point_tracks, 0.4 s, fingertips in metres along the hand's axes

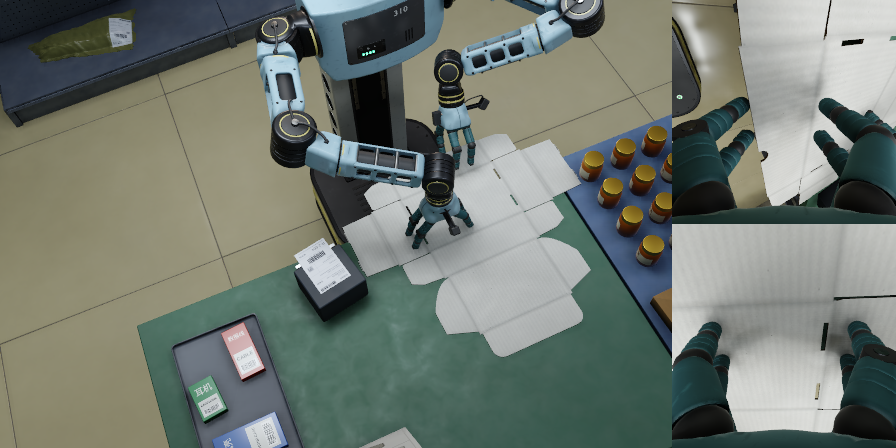R 236 7 1790, 12 50 86, -93 37 -8, 112, tips 19 -66 131, 19 67 131, -19 67 130, -19 -66 131. L 288 -165 1880, 15 85 50, 28 45 -85, 63, tips 19 40 131, 19 -40 131, -19 -40 131, -19 39 131. Base. Camera 2368, -12 -49 -86
0: (438.1, 198.8, 1.686)
1: (465.0, 215.6, 1.795)
2: (412.1, 237.0, 1.784)
3 thumb: (0.019, -0.066, 0.131)
4 index: (0.019, 0.067, 0.131)
5 middle: (-0.019, 0.067, 0.130)
6 ring: (-0.019, -0.066, 0.131)
10: (451.3, 107.8, 1.820)
11: (462.5, 160.8, 1.845)
12: (448.3, 147.7, 1.915)
13 thumb: (0.019, 0.040, 0.131)
14 index: (0.019, -0.040, 0.131)
15 middle: (-0.019, -0.040, 0.131)
16 ring: (-0.019, 0.039, 0.131)
base: (0.000, 0.000, 0.000)

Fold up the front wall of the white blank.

0: (438.2, 201.9, 1.697)
1: (462.7, 219.1, 1.805)
2: (413.9, 238.8, 1.795)
3 thumb: (0.019, -0.065, 0.132)
4 index: (0.019, 0.063, 0.132)
5 middle: (-0.019, 0.064, 0.132)
10: (463.9, 106.8, 1.754)
11: (471.7, 161.0, 1.789)
12: (457.7, 147.3, 1.850)
16 ring: (-0.019, 0.040, 0.131)
